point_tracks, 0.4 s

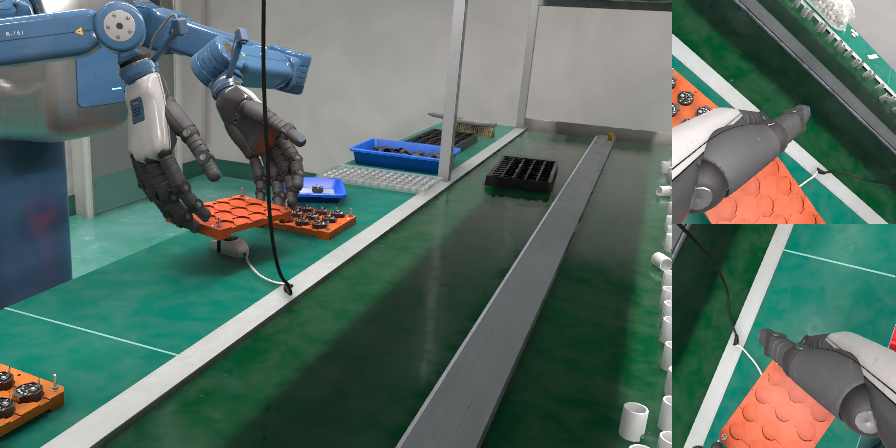R -209 -96 1256, 63 48 61, -23 87 -44, 24, tips 98 125 123, 43 165 166, 8 176 176, -27 165 168, -61 140 145. L -162 -108 1305, -14 68 -72, -81 -50 -32, 25, tips 97 -124 123, 43 -165 166, 8 -176 176, -27 -166 168, -60 -140 146. Camera 1196, 5 -96 -28
0: (161.1, 129.6, 1.183)
1: (218.6, 157.4, 1.266)
2: (210.9, 178.5, 1.247)
3: (0.098, 0.125, 0.123)
4: (0.043, 0.165, 0.166)
5: (0.008, 0.176, 0.176)
6: (-0.027, 0.165, 0.168)
7: (-0.061, 0.140, 0.145)
10: (259.6, 124.8, 1.391)
11: (235.2, 157.0, 1.298)
12: (256.0, 170.0, 1.312)
13: (0.097, -0.124, 0.123)
14: (0.043, -0.165, 0.166)
15: (0.008, -0.176, 0.176)
16: (-0.027, -0.166, 0.168)
17: (-0.060, -0.140, 0.146)

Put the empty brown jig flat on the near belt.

0: (214.7, 125.7, 1.268)
1: (262.8, 150.6, 1.356)
2: (260.1, 163.9, 1.344)
5: (0.008, 0.161, 0.181)
6: (-0.026, 0.146, 0.175)
7: (-0.061, 0.139, 0.146)
10: (286.7, 121.0, 1.472)
11: (268.4, 148.2, 1.373)
12: (287.0, 161.4, 1.389)
13: (0.097, -0.125, 0.123)
16: (-0.026, -0.145, 0.175)
17: (-0.058, -0.131, 0.149)
